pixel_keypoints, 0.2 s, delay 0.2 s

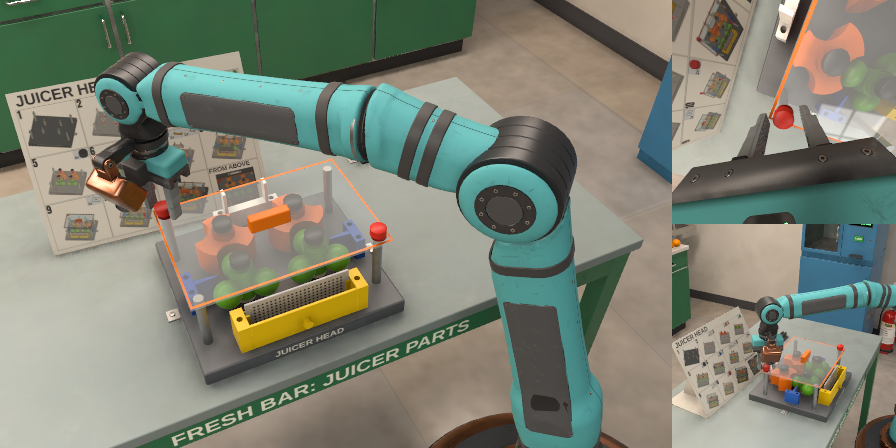R -288 -30 1102, 1 73 68, 86 34 -38, 43. Base. Camera 884, -1 -73 -68

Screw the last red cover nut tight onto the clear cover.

R313385501308479481346463520 B500500500
